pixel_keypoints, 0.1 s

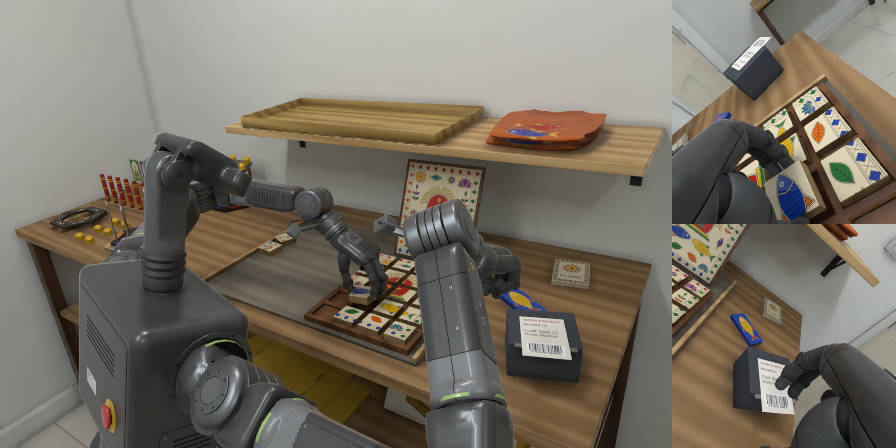R 218 119 779, 20 84 51, 63 -51 58, 54, tips 15 12 124, 24 81 126, 6 82 125, -10 40 66, -22 39 59. L 60 147 1132, 18 94 30, -79 -4 61, 43, tips 15 -17 124, 24 -75 125, 7 -75 125, -10 -42 56, -22 -42 51. Base. Camera 1450, -9 -91 -40

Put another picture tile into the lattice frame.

R637519500631637502652596498t500500500i500500500m500500500r500500500l501499500 L517527503518601499535606507t501487498i500506499m500507498r500500500l500500500 B500500500
